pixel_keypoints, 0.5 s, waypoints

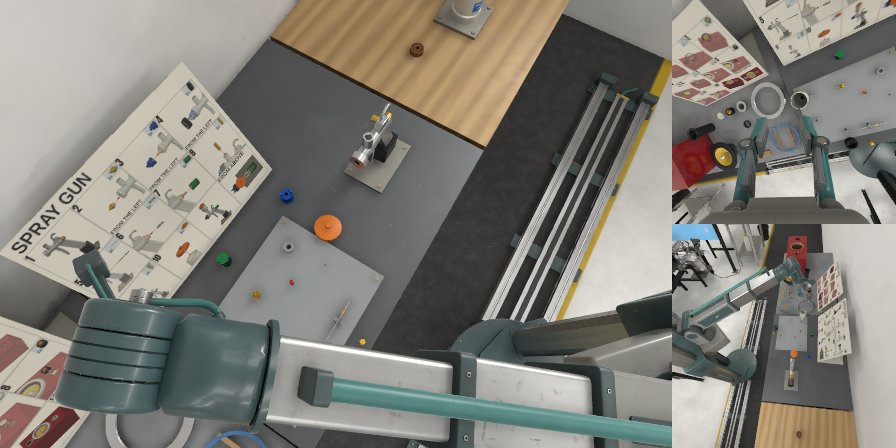R -231 150 503, -35 25 90, 77 -48 42, 41. Base. Camera 856, 0 -32 -95

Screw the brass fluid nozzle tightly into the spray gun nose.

R382607815362623769393605747 B500500500
